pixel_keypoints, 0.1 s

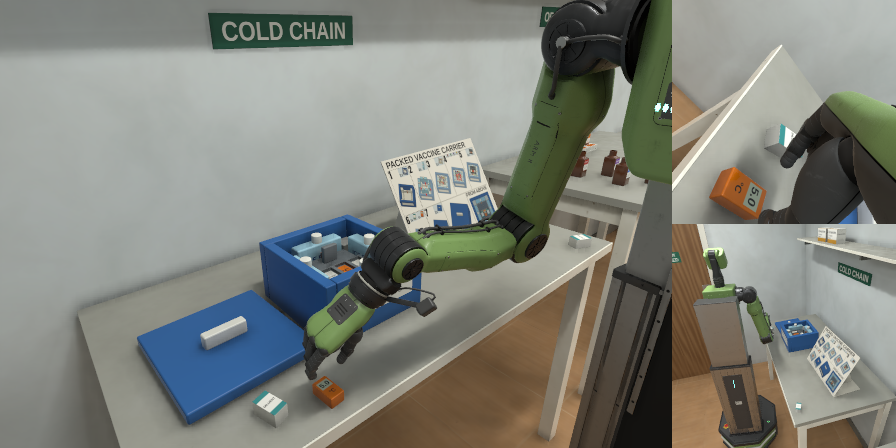R -14 233 683, -17 78 61, -80 25 -55, 26, tips 15 18 124, 15 76 125, 6 43 74, -10 40 65. Base. Camera 548, -4 -92 -39

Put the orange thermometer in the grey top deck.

R509647496503701504480724496t500500500i500500500m500500500r500500500 B500500500
